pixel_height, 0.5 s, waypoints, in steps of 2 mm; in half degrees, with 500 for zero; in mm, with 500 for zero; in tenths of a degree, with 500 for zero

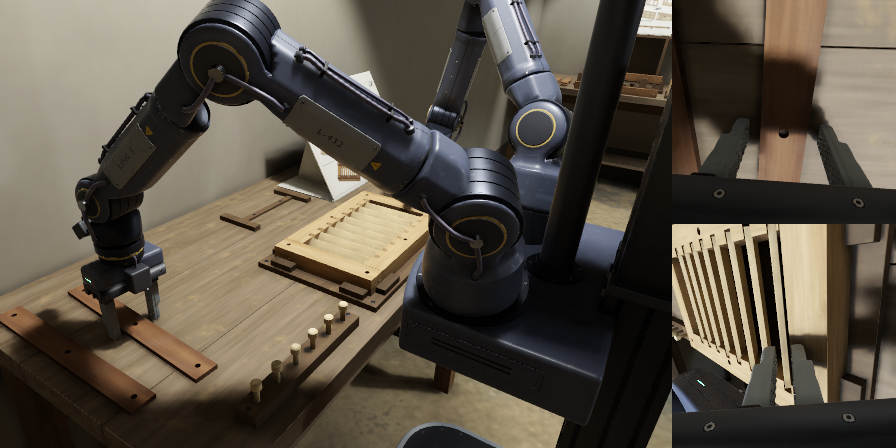R 183 452 1049, -38 71 -59, 39 70 59, 12. L -314 503 647, 0 100 0, 60 0 80, 60. Base. Camera 1338, 1 44 90, 100 -2 0

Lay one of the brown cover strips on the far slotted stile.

R409199443500500500501 L134320417500500500469 B500500500
